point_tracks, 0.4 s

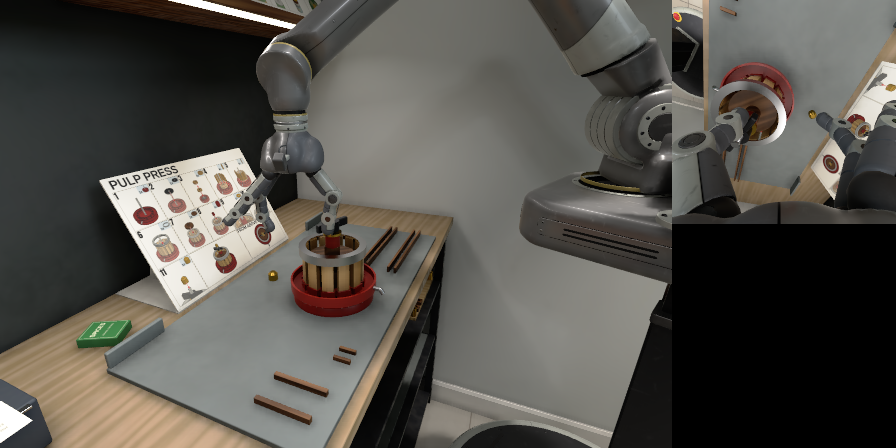R -75 -2 712, 2 93 36, -99 -4 16, 93, tips 0 -61 176, 30 125 157, 0 56 178, -30 125 157. Base. Camera 429, -2 -94 -35
0: (292.2, 160.2, 0.669)
1: (324.7, 223.2, 0.703)
2: (268.0, 220.7, 0.721)
3: (0.000, -0.061, 0.176)
4: (0.030, 0.125, 0.157)
5: (0.000, 0.056, 0.178)
6: (-0.030, 0.125, 0.157)
base: (0.000, 0.000, 0.000)

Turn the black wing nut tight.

0: (291.7, 155.7, 0.721)
1: (321.4, 214.7, 0.754)
2: (269.2, 212.5, 0.772)
3: (0.000, -0.059, 0.176)
4: (0.030, 0.124, 0.157)
5: (0.000, 0.057, 0.178)
6: (-0.030, 0.125, 0.156)
